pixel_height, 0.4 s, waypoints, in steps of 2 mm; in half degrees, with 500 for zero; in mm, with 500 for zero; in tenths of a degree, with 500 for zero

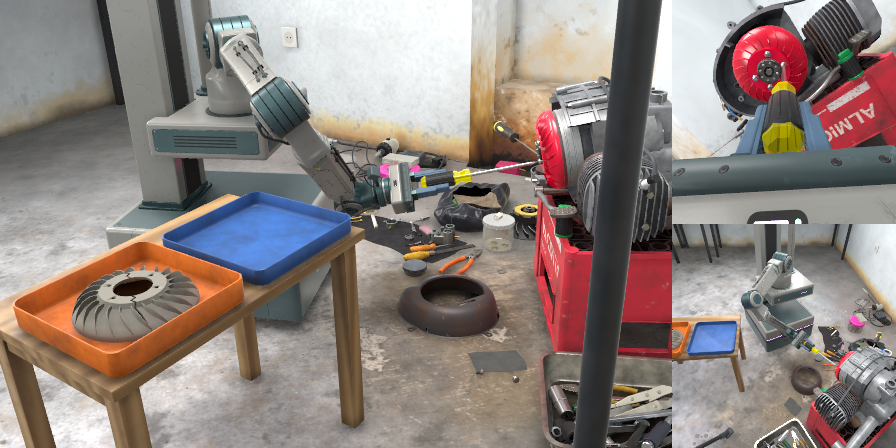R 209 600 1518, 98 -18 -12, 0 53 -85, 31. Base. Camera 952, -2 42 91, 100 6 0

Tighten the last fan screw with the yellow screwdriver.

R442177179600480486490 B500500500
